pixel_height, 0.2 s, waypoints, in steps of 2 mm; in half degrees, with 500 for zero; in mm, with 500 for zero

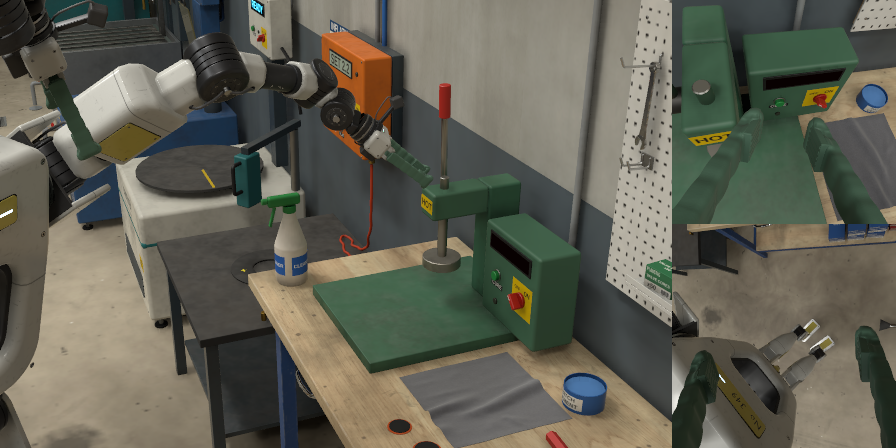R -387 405 1240, 12 91 40, 51 29 -81, 124. L 186 748 1888, 76 65 5, 3 3 -100, 39. Camera 2064, -1 42 91, 100 1 0

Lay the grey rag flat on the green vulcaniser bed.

R071123830 L419215623499518506494
